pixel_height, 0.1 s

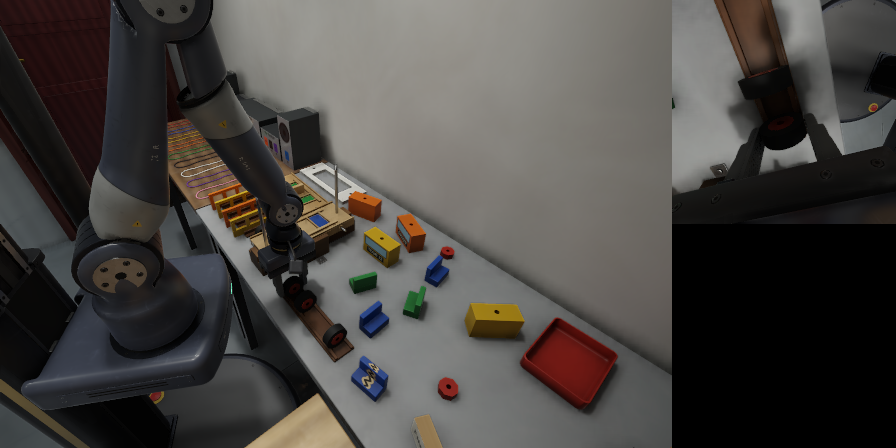R -110 562 499, -1 100 1, -80 0 -60, 49. Base. Camera 594, -1 62 79, 100 2 0

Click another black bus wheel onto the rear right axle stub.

R291284032500500500488 B500500500
